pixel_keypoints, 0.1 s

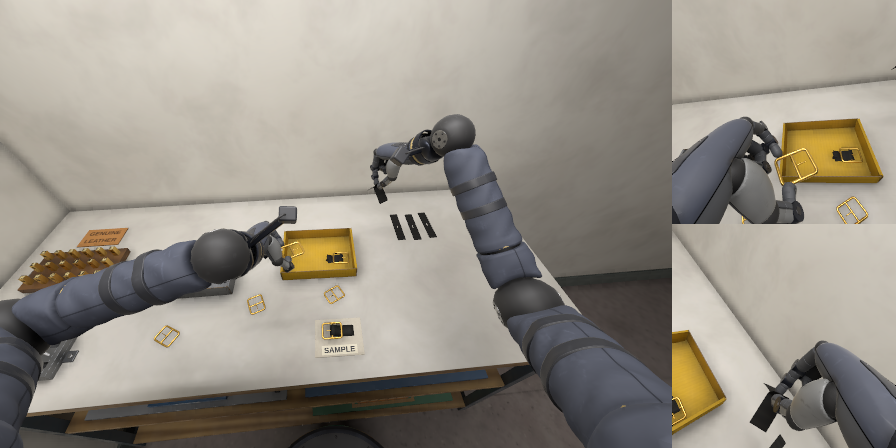R 109 -103 655, -14 62 77, -55 -70 45, 0, tips 16 40 123, 17 55 124, 7 45 63, -10 43 56, -22 41 51. L -108 65 567, 40 50 77, 41 65 -64, 21, tips 18 -22 107, 17 -71 108, 6 -44 66, -10 -41 60, -21 -40 54. Base. Head 0 46. Camera 620, 0 -69 -72

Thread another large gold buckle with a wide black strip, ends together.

R554350403539423421532416418t500506498i501494498m500500500r500499501l500500500 L414459490453518486450502481t500498499i500504499m500500499r500500500l500500499 B500500500
